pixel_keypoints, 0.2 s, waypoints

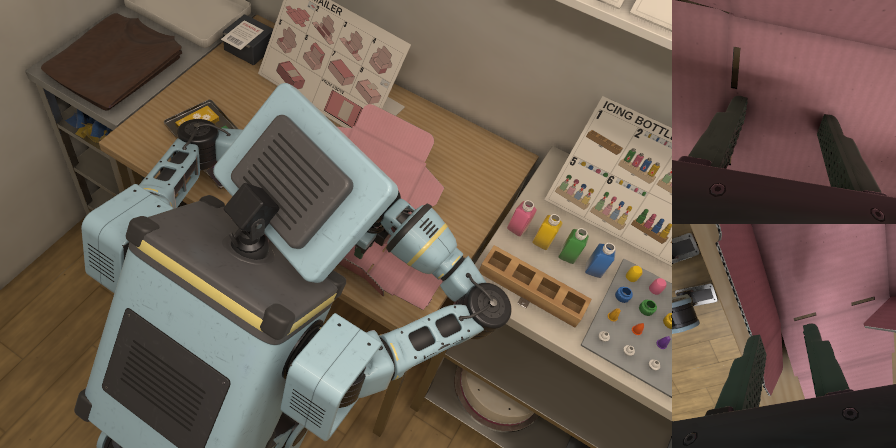R 66 56 1604, -12 50 86, 58 -67 47, 32. L -41 -13 1767, -7 58 82, 81 50 -29, 59. Base. Camera 1445, 7 -58 -81

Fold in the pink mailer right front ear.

R531519485520562490526549483 L486453504497508503470483504 B500500500
